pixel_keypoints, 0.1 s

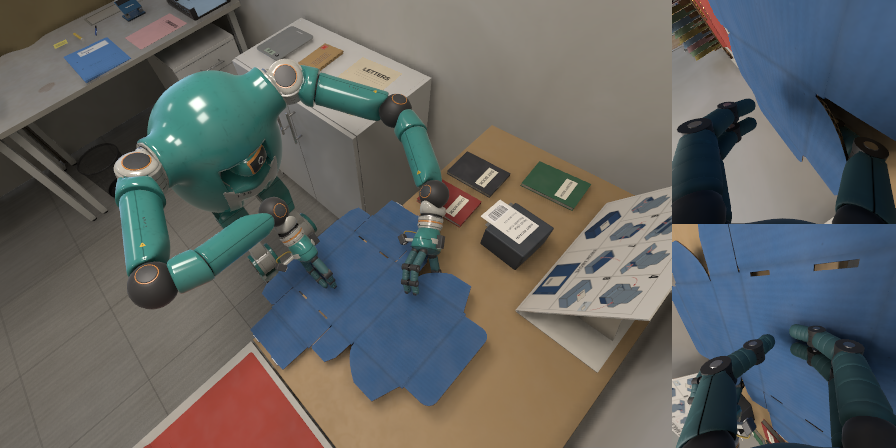R -19 150 930, 56 77 32, -43 -7 90, 16, tips 0 -19 145, 12 14 145, -12 14 145. L 206 156 860, -16 98 -11, 71 20 68, 64, tips 0 42 146, 12 -39 146, -12 -39 146. Base. Camera 1678, -14 -54 -83

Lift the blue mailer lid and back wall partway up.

R465535503496588499489583507t500500500i500508502m500506502 L590519494592594491573589500t500497499i500502500m500502500 B500500500
